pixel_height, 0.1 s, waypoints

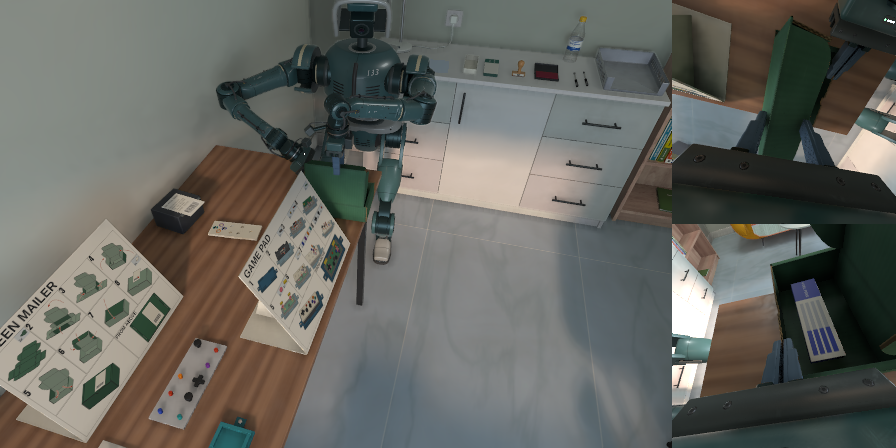R -54 987 1304, 75 64 -18, -23 0 -97, 2. L -2 860 1194, 2 100 3, 23 -3 97, 47. Base. Camera 1048, -1 68 73, 100 1 0

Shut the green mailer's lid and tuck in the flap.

R323176060501500500498 L338169165498499501499 B500500500
